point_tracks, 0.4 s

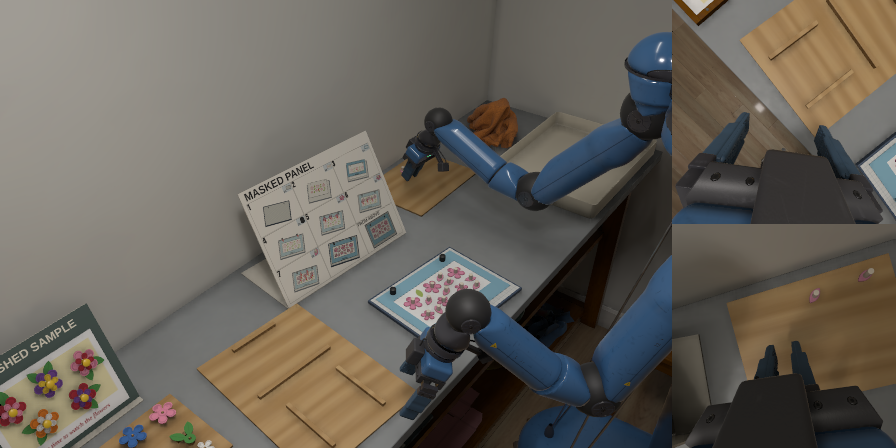R 218 -149 1967, -25 56 79, 73 -43 53, 22. L 136 308 1243, -38 73 57, 8 -59 80, 94. Base. Camera 1107, -4 -81 -59
0: (423.7, 145.7, 1.872)
1: (404.4, 175.1, 1.955)
2: (414.0, 169.5, 1.978)
10: (438.3, 348.6, 1.174)
11: (407.8, 365.1, 1.289)
12: (408.3, 413.6, 1.197)
base: (0.000, 0.000, 0.000)

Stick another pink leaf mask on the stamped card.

0: (416.1, 132.9, 1.948)
1: (398.4, 161.0, 2.035)
2: (408.6, 156.2, 2.055)
10: (438.3, 348.6, 1.175)
11: (407.7, 365.1, 1.289)
12: (408.3, 413.6, 1.198)
